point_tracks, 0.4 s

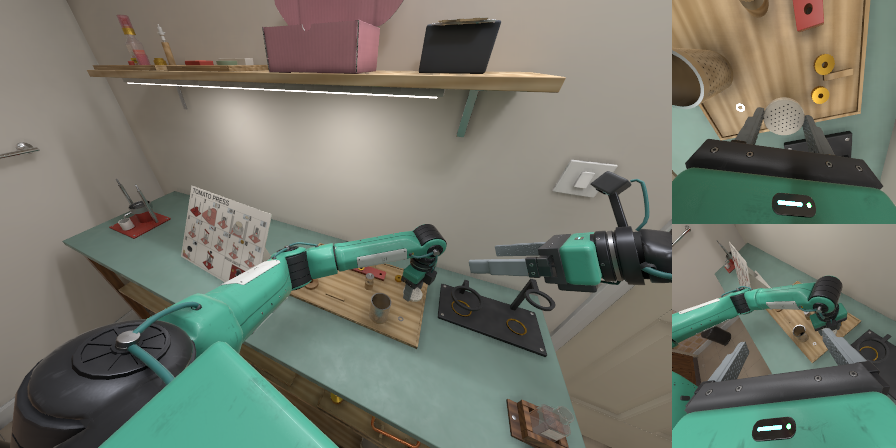R 269 58 385, -59 14 79, 78 -13 61, 110. L 248 214 720, 1 81 58, 75 -39 54, 58. Base. Camera 658, 0 -81 -58
0: (597.5, 254.8, 0.290)
1: (476.4, 266.3, 0.346)
2: (503.5, 249.1, 0.425)
10: (420.2, 263.3, 0.650)
11: (418.8, 283.2, 0.741)
12: (405.1, 296.7, 0.698)
base: (0.000, 0.000, 0.000)

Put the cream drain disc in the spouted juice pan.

0: (597.4, 254.8, 0.290)
1: (476.3, 266.3, 0.346)
2: (503.5, 249.1, 0.425)
10: (410.6, 240.2, 0.609)
11: (412.2, 261.5, 0.703)
12: (398.2, 274.3, 0.671)
